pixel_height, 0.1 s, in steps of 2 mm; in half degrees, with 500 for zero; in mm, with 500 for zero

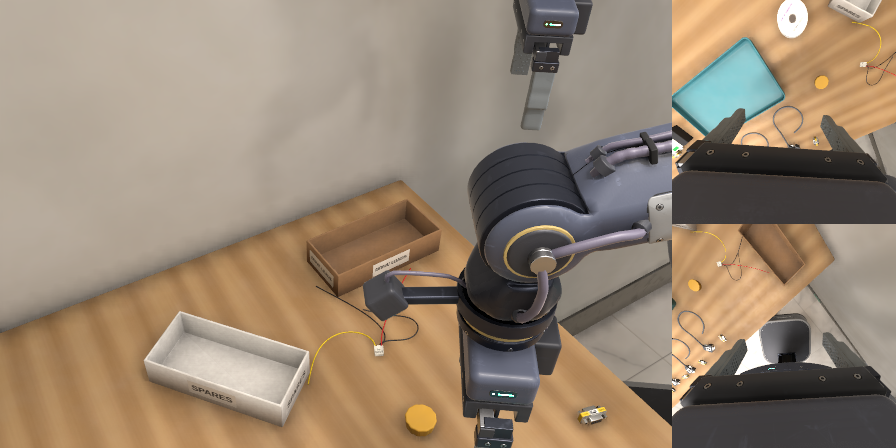R 223 410 698, 0 100 0, 9 0 100, 110. L 125 508 336, 0 100 0, 9 0 100, 110. Camera 1458, 1 66 75, 100 -1 0

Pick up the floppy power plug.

R525088524500500500460 L475411475500500500460
